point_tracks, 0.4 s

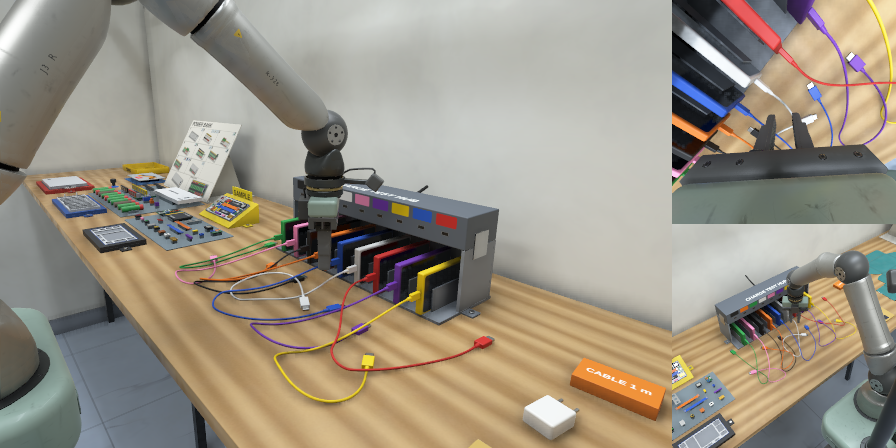R -20 64 766, -1 96 28, -4 28 -96, 23. Base. Camera 344, 1 -96 -28
0: (323.7, 193.4, 0.733)
1: (324.6, 254.4, 0.787)
2: (323.0, 262.9, 0.746)
base: (0.000, 0.000, 0.000)

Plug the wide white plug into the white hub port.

0: (319.6, 195.1, 0.723)
1: (323.8, 257.2, 0.775)
2: (314.7, 265.3, 0.736)
